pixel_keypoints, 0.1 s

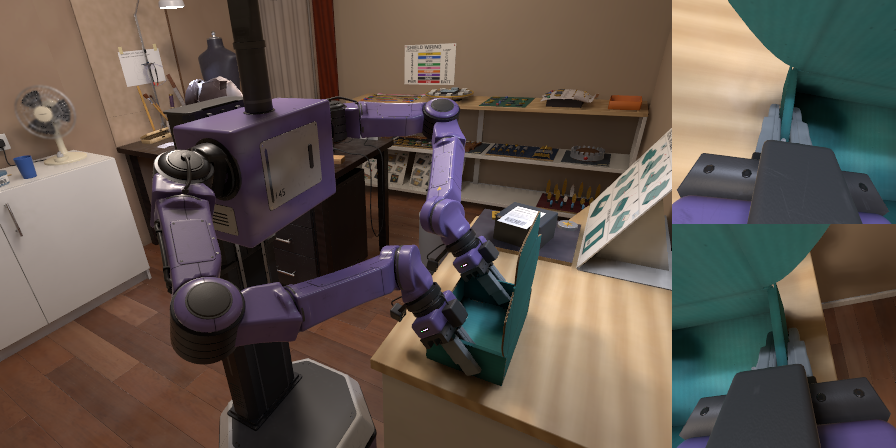R 239 243 710, 60 80 -1, -55 40 -73, 13. L 354 149 859, 62 79 -2, -55 41 -73, 13. Base. Camera 573, -7 -89 -44

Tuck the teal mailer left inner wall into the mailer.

R593627503637701496632715506 L631538500664609506667601495 B500500500
